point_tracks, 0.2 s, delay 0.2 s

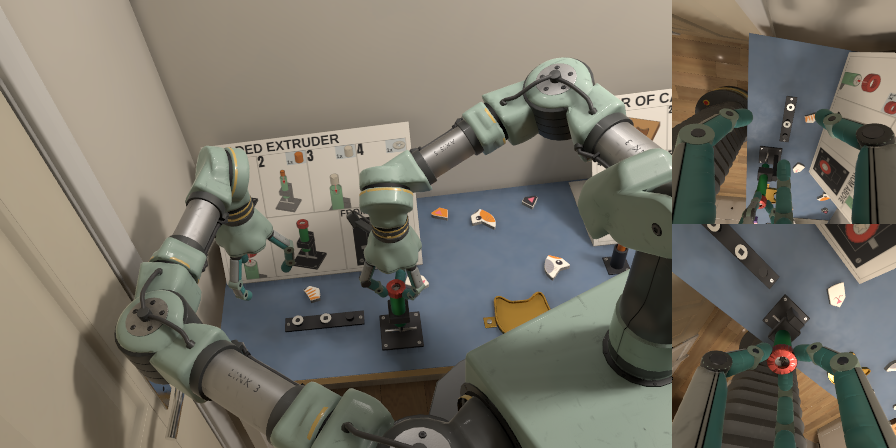R 108 110 1149, 14 67 73, 96 -27 7, 27, tips 0 -24 146, 17 11 146, -17 12 146. L -137 84 1148, 14 67 73, -63 -50 59, 79, tips 0 48 147, 41 -24 147, -41 -24 147. Base. Camera 1079, -14 -67 -73
0: (391.0, 241.1, 1.062)
1: (383.4, 289.3, 1.147)
2: (408.9, 281.9, 1.150)
3: (0.000, -0.024, 0.146)
4: (0.017, 0.011, 0.146)
5: (-0.017, 0.012, 0.146)
10: (240.2, 224.9, 1.061)
11: (241.6, 255.4, 1.177)
12: (273.5, 286.4, 1.119)
13: (0.000, 0.048, 0.147)
14: (0.041, -0.024, 0.147)
15: (-0.041, -0.024, 0.147)
base: (0.000, 0.000, 0.000)

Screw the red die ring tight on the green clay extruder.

0: (390.3, 240.8, 1.062)
1: (389.4, 281.0, 1.157)
2: (402.9, 289.9, 1.140)
3: (0.000, 0.003, 0.131)
4: (-0.013, -0.008, 0.124)
5: (0.011, -0.009, 0.125)
10: (240.1, 224.9, 1.061)
11: (241.5, 255.5, 1.177)
12: (273.3, 286.4, 1.119)
